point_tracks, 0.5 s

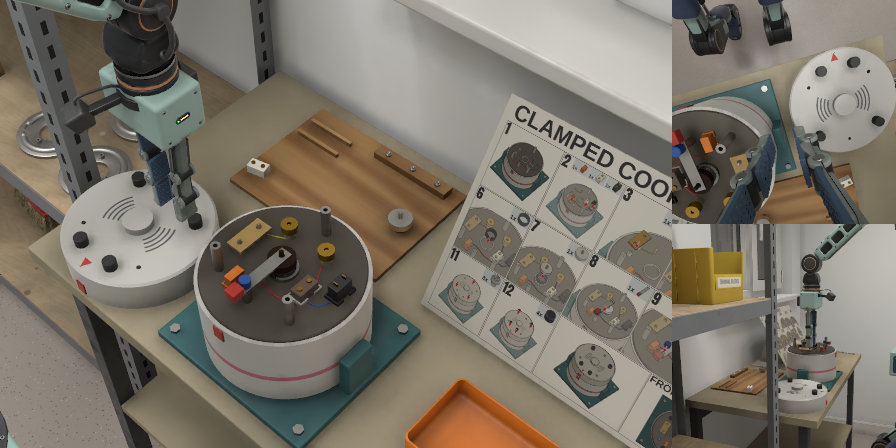R -189 -33 1142, 2 65 76, -73 -51 45, 26. Base. Camera 1754, -2 -66 -75
0: (156.6, 118.7, 1.051)
1: (185.7, 204.0, 1.132)
2: (159.9, 184.6, 1.152)
base: (0.000, 0.000, 0.000)

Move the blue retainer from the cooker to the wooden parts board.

0: (220.6, 166.7, 0.987)
1: (246.9, 254.1, 1.067)
2: (218.3, 232.8, 1.088)
